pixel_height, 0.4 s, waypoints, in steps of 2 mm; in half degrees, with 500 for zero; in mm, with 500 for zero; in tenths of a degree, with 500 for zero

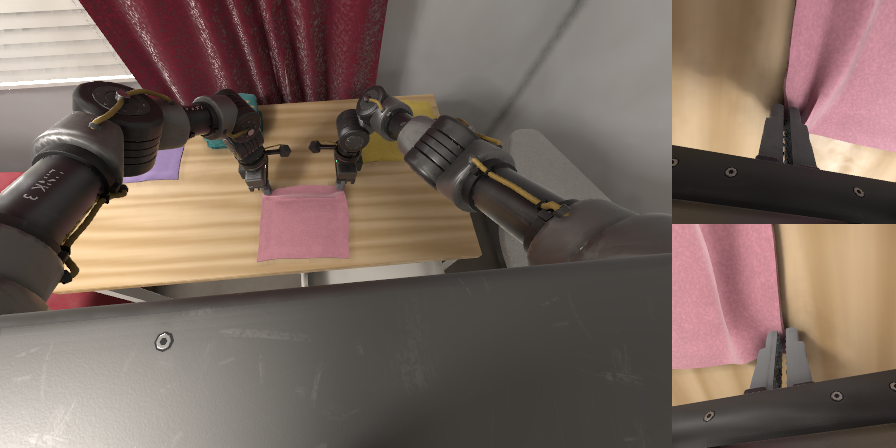R 11 749 462, -13 99 -8, -9 7 99, 7. L -202 749 443, 6 100 -6, 9 -7 -99, 4. Base. Camera 1617, 0 91 40, 100 0 0

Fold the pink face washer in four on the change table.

R339181441500500500494 L265187440500500501496 B500500500
